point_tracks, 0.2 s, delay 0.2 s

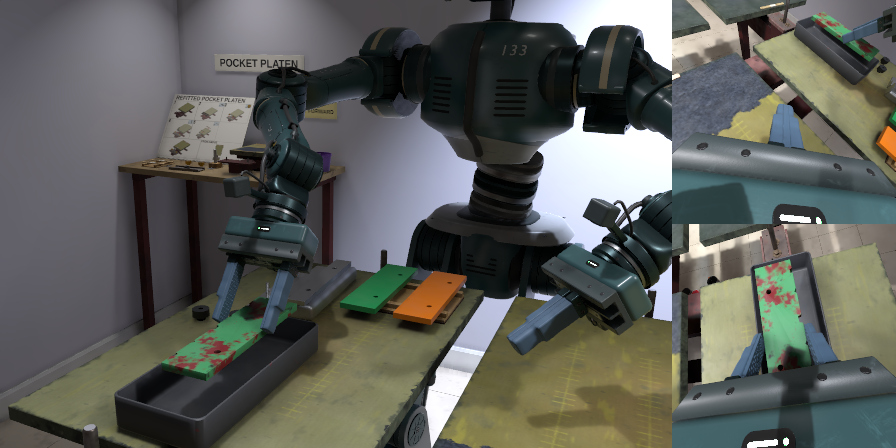R -109 112 772, -26 89 -36, -92 -11 39, 56. L 199 124 687, -81 59 -4, -24 -26 94, 0. Base. Camera 1271, 1 -96 -26
0: (273.8, 226.4, 0.815)
1: (272.0, 321.5, 0.757)
2: (217.5, 311.0, 0.786)
10: (610.6, 272.3, 0.691)
11: (516.9, 334.9, 0.696)
12: (526.4, 343.0, 0.677)
base: (0.000, 0.000, 0.000)

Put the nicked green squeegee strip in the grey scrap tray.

0: (272.0, 229.9, 0.809)
1: (266.1, 325.2, 0.752)
2: (218.3, 315.8, 0.777)
10: (609.6, 272.0, 0.692)
11: (516.1, 334.6, 0.697)
12: (525.5, 342.6, 0.678)
